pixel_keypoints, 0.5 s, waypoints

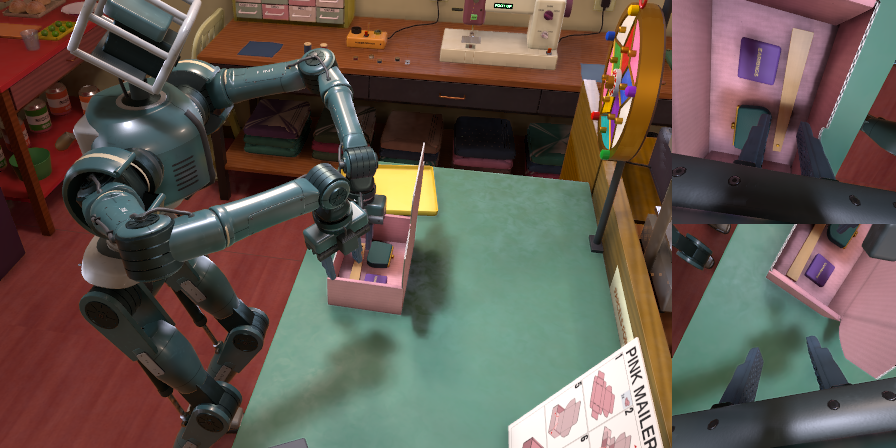R 15 76 1224, 14 66 73, 81 -50 29, 50. L 52 41 1452, 2 80 60, -98 -11 17, 31. Base. Camera 1848, -1 -80 -60

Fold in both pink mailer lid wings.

R539472462523529486560519469 L545340520526417503557421501 B500500500
